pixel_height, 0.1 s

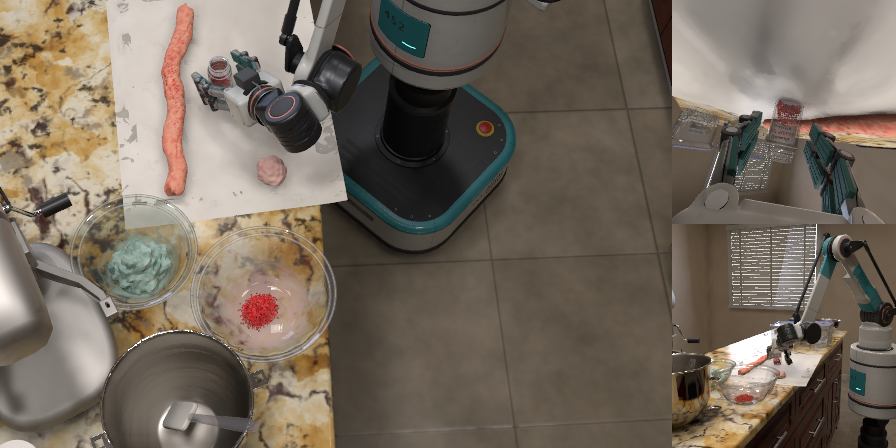R -139 1479 973, -50 53 68, -80 0 -59, 70. Camera 1537, 4 91 42, 100 -4 0

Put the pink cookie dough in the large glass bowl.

R229078085490500493508
